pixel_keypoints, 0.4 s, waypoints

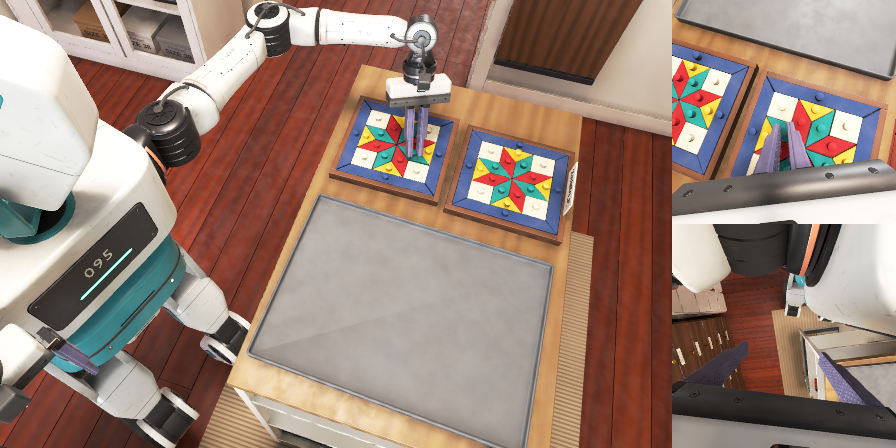R -389 250 673, -1 50 86, 56 -71 42, 128. L 179 -170 1135, 4 79 61, -99 11 -7, 13. Base. Camera 936, 1 -50 -86

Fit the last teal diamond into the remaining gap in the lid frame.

R163745500 L580316503571390503583389503 B499500500
